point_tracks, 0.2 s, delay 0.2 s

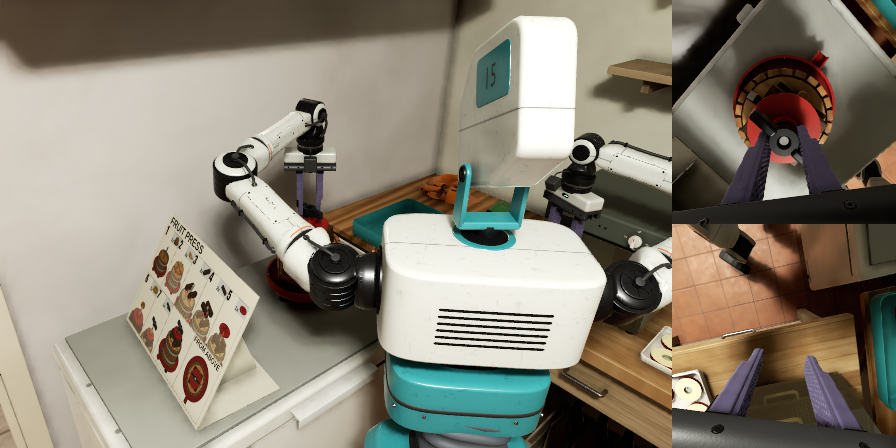R 530 66 1229, -3 88 48, -36 -46 82, 52. L -70 -39 1352, -4 88 48, 100 0 8, 33. Base. Camera 861, 4 -88 -47
0: (569.3, 205.6, 1.171)
1: (567.7, 258.2, 1.199)
2: (546.4, 243.1, 1.258)
10: (308.9, 165.7, 1.295)
11: (318.5, 208.2, 1.354)
12: (298.2, 208.2, 1.350)
base: (0.000, 0.000, 0.000)

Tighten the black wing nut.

0: (569.4, 205.7, 1.171)
1: (567.7, 258.2, 1.199)
2: (546.4, 243.1, 1.258)
10: (308.9, 165.7, 1.295)
11: (323.2, 208.2, 1.355)
12: (293.4, 208.2, 1.349)
